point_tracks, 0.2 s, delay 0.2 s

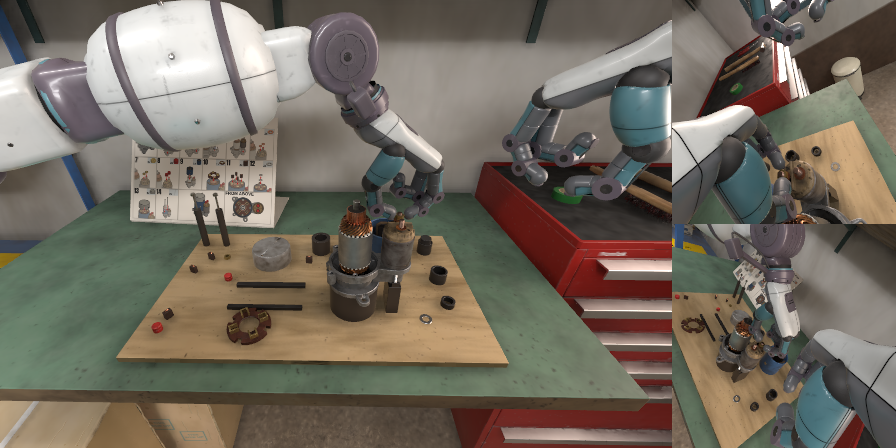R 248 -40 337, 0 86 52, -52 -44 73, 7, tips 24 39 134, 26 78 136, 9 54 93. L 101 -11 483, -8 85 51, -96 7 -27, 4, tips 24 -41 133, 26 -75 136, 9 -54 83. Base. Camera 437, 0 -86 -52
0: (603.0, 69.0, 0.274)
1: (566.0, 192.2, 0.327)
2: (541.3, 183.8, 0.346)
3: (0.024, 0.039, 0.134)
4: (0.026, 0.078, 0.136)
5: (0.009, 0.054, 0.093)
10: (412.7, 143.1, 0.421)
11: (390.1, 216.8, 0.480)
12: (403.4, 215.9, 0.486)
13: (0.024, -0.041, 0.133)
14: (0.026, -0.075, 0.136)
15: (0.009, -0.054, 0.083)
base: (0.000, 0.000, 0.000)

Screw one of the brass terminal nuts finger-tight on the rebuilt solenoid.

0: (602.9, 68.9, 0.275)
1: (566.0, 192.1, 0.327)
2: (541.3, 183.7, 0.347)
10: (411.1, 142.4, 0.420)
11: (391.0, 217.4, 0.476)
12: (401.3, 213.8, 0.489)
14: (0.026, -0.076, 0.136)
15: (0.009, -0.054, 0.091)
